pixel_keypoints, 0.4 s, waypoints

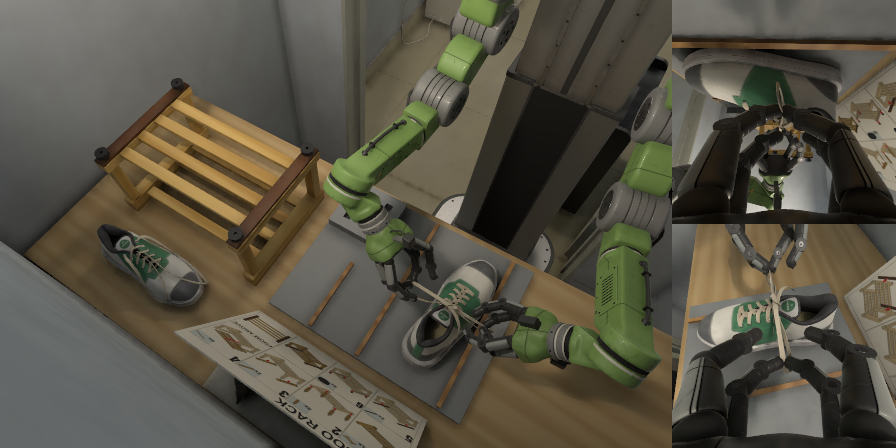R 161 118 958, 55 77 33, -70 64 -33, 46, tips 19 -31 146, 18 31 146, -18 7 143, -18 -7 143. L 276 188 911, -58 -2 81, -56 73 -38, 0, tips 18 4 143, 18 -9 144, -18 -8 147, -18 31 147. Base. Camera 1024, -4 -49 -87

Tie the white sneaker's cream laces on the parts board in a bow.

R547518501589567502566604500t500500500i500500500m500490495r500511495 L702667499642653499647641499t500493496i500512493m500501499r500500500 B500500500
